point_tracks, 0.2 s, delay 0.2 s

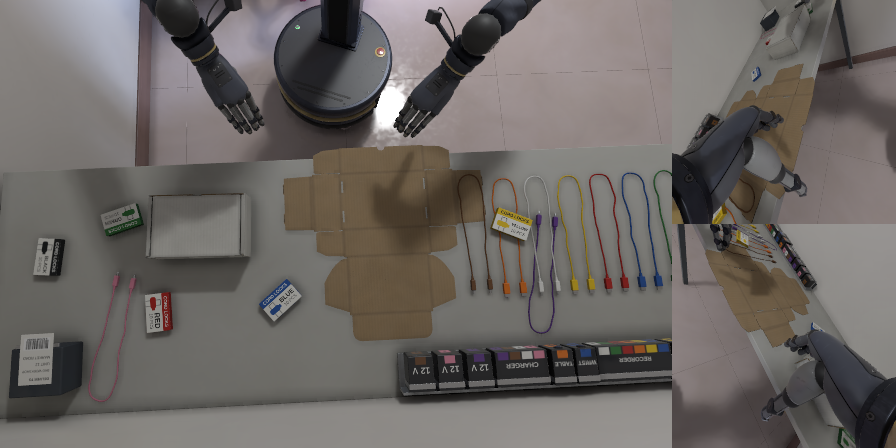R -212 -276 848, 0 15 99, 60 79 -12, 96, tips 15 -12 123, 21 106 124, 4 106 125, -13 107 122, -28 104 102. L 194 -279 903, -2 16 99, 71 -69 13, 96, tips 15 12 123, 21 -106 124, 4 -106 125, -13 -107 122, -28 -104 102. Base. Camera 1778, 1 -14 -99
0: (228.1, 74.6, 0.730)
1: (228.7, 84.2, 0.855)
2: (257.5, 122.1, 0.842)
3: (0.015, -0.012, 0.123)
4: (0.021, 0.106, 0.124)
5: (0.004, 0.106, 0.125)
6: (-0.013, 0.107, 0.122)
7: (-0.028, 0.104, 0.102)
10: (427.5, 83.1, 0.785)
11: (430.3, 93.8, 0.910)
12: (397.8, 124.5, 0.896)
13: (0.015, 0.012, 0.123)
14: (0.021, -0.106, 0.124)
15: (0.004, -0.106, 0.125)
16: (-0.013, -0.107, 0.122)
17: (-0.028, -0.104, 0.102)
base: (0.000, 0.000, 0.000)

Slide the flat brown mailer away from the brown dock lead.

0: (229.2, 76.2, 0.731)
1: (229.5, 85.3, 0.856)
2: (258.3, 123.3, 0.843)
10: (428.1, 84.7, 0.786)
11: (430.8, 95.0, 0.912)
12: (398.4, 125.7, 0.898)
base: (0.102, 0.008, 0.157)
